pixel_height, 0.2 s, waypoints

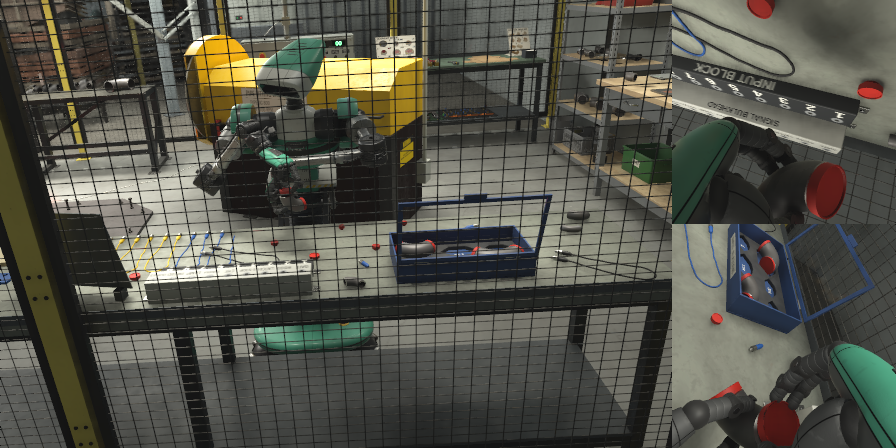R -190 587 1666, 5 99 -11, 88 -10 -46, 34, tips 15 20 125, 24 67 125, 5 70 125, -10 43 56, -22 42 51. L -180 638 1673, 53 -7 -85, 59 -70 42, 33, tips 13 -27 123, 27 -74 126, 6 -76 127, -10 -43 56, -22 -42 51. Base. Camera 809, -2 40 92, 100 6 0

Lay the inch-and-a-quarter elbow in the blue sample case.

R286189218500500499485t501517496i499493498m500491498r500500500l500500500 L291201172500500500485t505466485i496520495m500521493
